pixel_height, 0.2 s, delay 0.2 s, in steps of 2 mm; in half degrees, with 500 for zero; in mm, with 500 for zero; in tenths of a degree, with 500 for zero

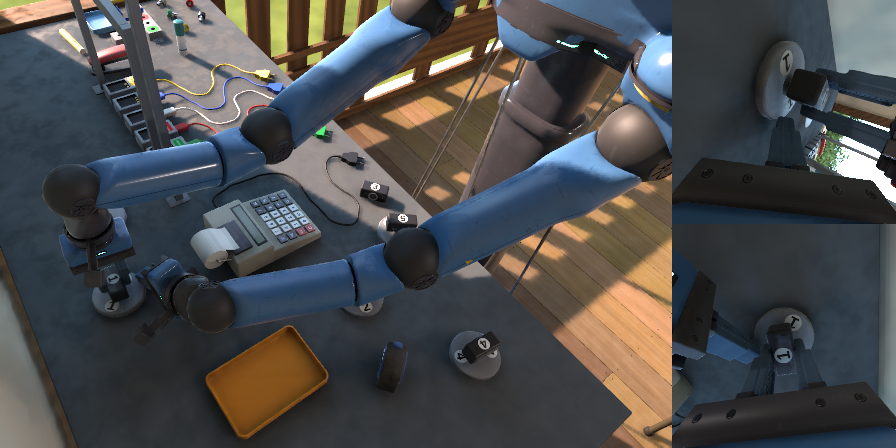R -320 757 460, -1 100 -1, -87 -2 -49, 28. L -275 782 485, -67 51 54, -39 -86 33, 0. Base. Camera 1678, 7 78 63, 100 -9 0

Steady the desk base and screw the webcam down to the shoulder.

R114279459500611498472 L147278441499500497501 B500500500
